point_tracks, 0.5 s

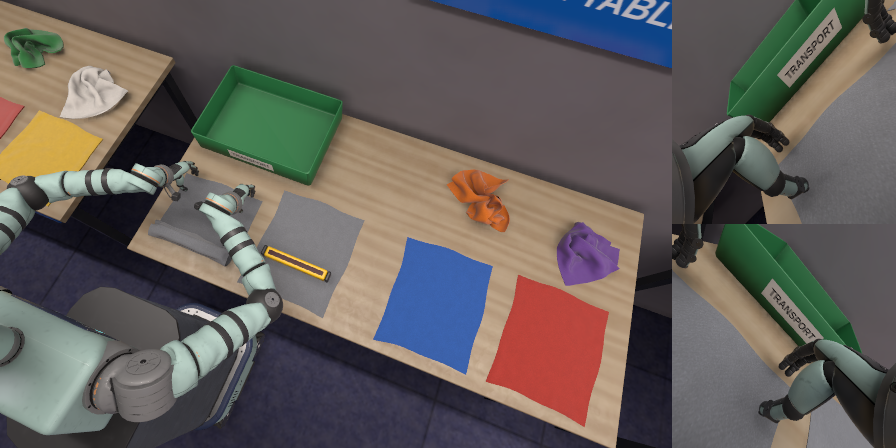R -290 -70 1184, 0 34 94, 38 -87 31, 48, tips 13 9 104, 18 69 105, 4 69 105. L -475 -141 1210, 0 34 94, -39 87 -32, 48, tips 12 -9 105, 18 -70 105, 4 -70 105. Base. Camera 1122, 0 -34 -94
0: (234.5, 184.5, 1.071)
1: (239.2, 210.1, 1.173)
2: (248.9, 192.1, 1.195)
3: (0.013, 0.009, 0.104)
4: (0.018, 0.069, 0.105)
5: (0.004, 0.069, 0.105)
10: (174.2, 161.3, 1.098)
11: (183.8, 188.4, 1.200)
12: (194.4, 171.1, 1.221)
13: (0.012, -0.009, 0.105)
14: (0.018, -0.070, 0.105)
15: (0.004, -0.070, 0.105)
base: (0.000, 0.000, 0.000)

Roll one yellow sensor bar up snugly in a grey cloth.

0: (236.6, 186.4, 1.089)
1: (241.9, 209.8, 1.193)
2: (249.7, 195.2, 1.211)
3: (0.013, 0.014, 0.104)
4: (0.018, 0.063, 0.105)
5: (0.004, 0.063, 0.105)
10: (176.9, 164.1, 1.114)
11: (187.2, 188.7, 1.219)
12: (195.6, 174.9, 1.236)
13: (0.012, -0.015, 0.105)
14: (0.018, -0.064, 0.105)
15: (0.004, -0.064, 0.105)
